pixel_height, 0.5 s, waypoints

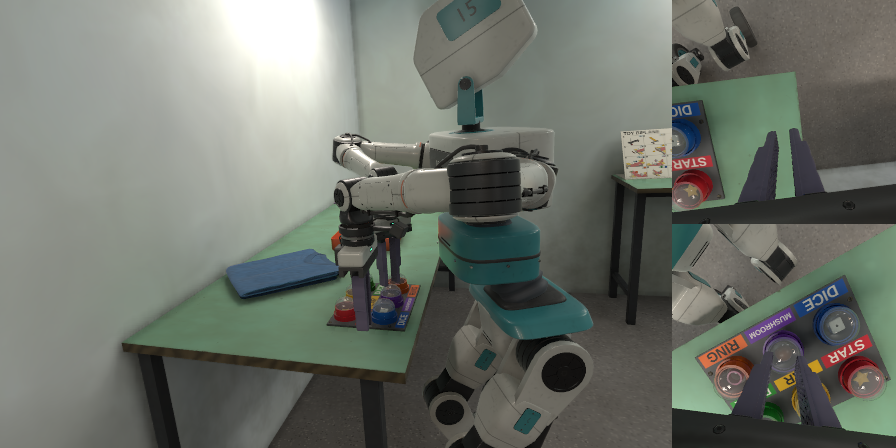R 103 411 1041, 0 100 0, -82 0 -57, 29. L 21 397 789, 0 100 0, -29 0 -96, 16. Base. Camera 485, -2 24 97, 100 9 0

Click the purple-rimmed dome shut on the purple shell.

R389281066500501500488 L363321088500500500500 B500500500
